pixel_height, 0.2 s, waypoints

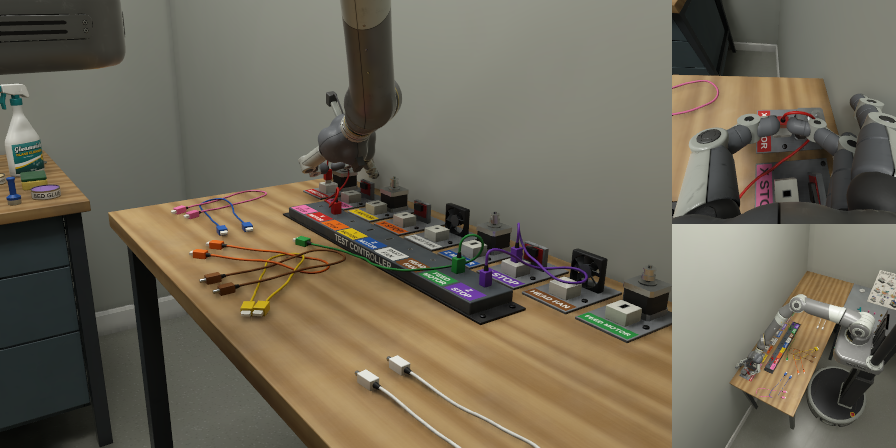R -18 322 1346, -29 61 74, 90 -8 42, 8, tips 0 -17 159, 30 95 176, 0 14 161, -30 99 176. Base. Camera 378, 0 31 95, 100 1 0

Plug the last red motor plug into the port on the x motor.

R329169052500500500492t500513492i500499500m500479487r500508495 B500500500
